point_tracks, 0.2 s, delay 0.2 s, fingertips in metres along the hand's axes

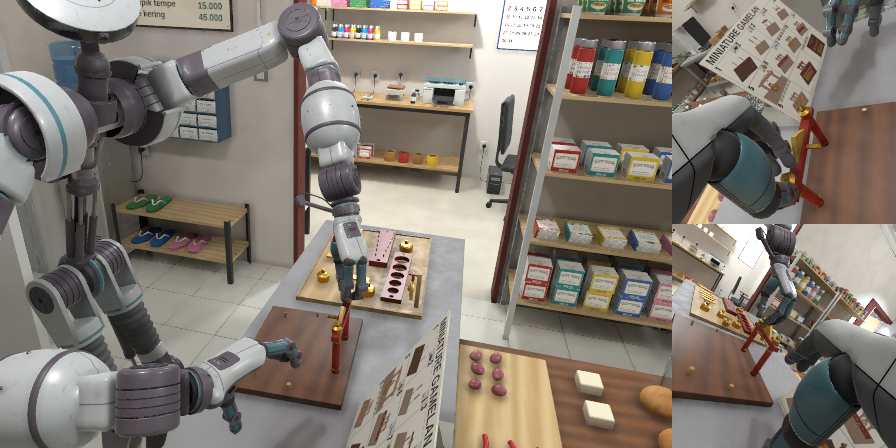R -130 293 864, 30 66 69, 60 -69 41, 119, tips 21 -14 152, 30 130 154, 6 130 154. L 24 151 1134, -4 91 41, -38 -39 84, 18, tips 21 -39 153, 33 -77 155, 9 -77 155. Base. Camera 1620, 4 -91 -41
0: (230.9, 356.5, 0.782)
1: (234.5, 422.4, 0.836)
2: (286.2, 356.9, 0.893)
3 thumb: (0.021, -0.014, 0.152)
4 index: (0.030, 0.130, 0.154)
5 middle: (0.006, 0.130, 0.154)
10: (348.2, 241.9, 1.085)
11: (342.2, 284.2, 1.150)
12: (348.8, 292.5, 1.118)
13 thumb: (0.021, -0.039, 0.153)
14 index: (0.033, -0.077, 0.155)
15 middle: (0.009, -0.077, 0.155)
base: (0.000, 0.000, 0.000)

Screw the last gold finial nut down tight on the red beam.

0: (231.5, 356.2, 0.783)
1: (234.8, 422.0, 0.838)
2: (286.5, 356.8, 0.894)
5 middle: (0.006, 0.130, 0.155)
10: (348.9, 242.3, 1.088)
11: (341.7, 284.7, 1.151)
12: (350.2, 292.5, 1.122)
13 thumb: (0.022, -0.039, 0.154)
